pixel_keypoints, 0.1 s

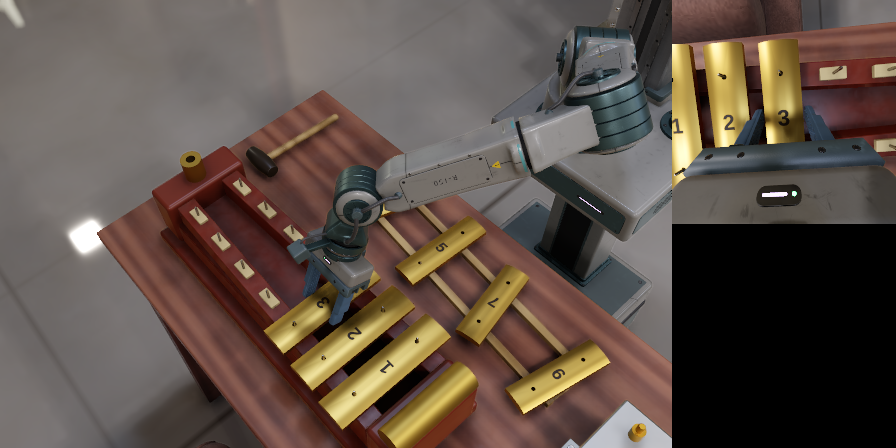R -21 129 1119, -24 76 61, -64 -60 48, 58. Camera 1970, -7 -59 -81

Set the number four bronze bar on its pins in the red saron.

R505531495504638493470586497
